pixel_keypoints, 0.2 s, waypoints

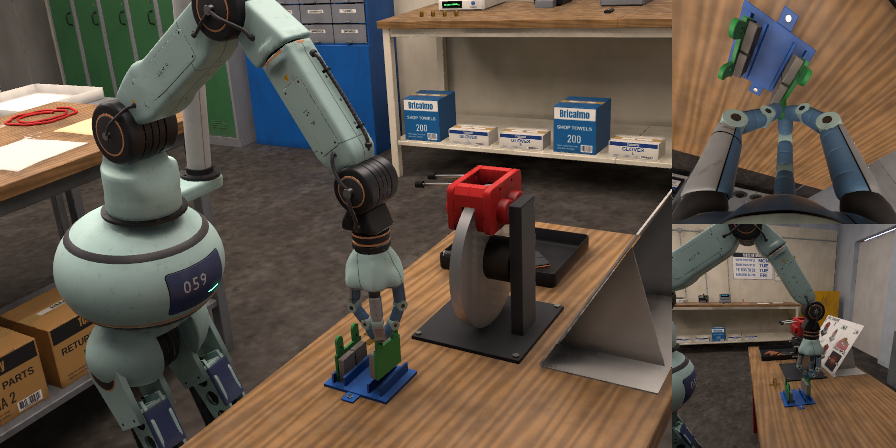R 70 174 1297, 10 93 36, 82 13 -56, 0, tips 0 -10 146, 5 5 145, -5 5 145. Base. Camera 749, -10 -93 -36

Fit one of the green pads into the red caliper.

R535548496528644503556654489t500527482i470481472m529481473 B499500500
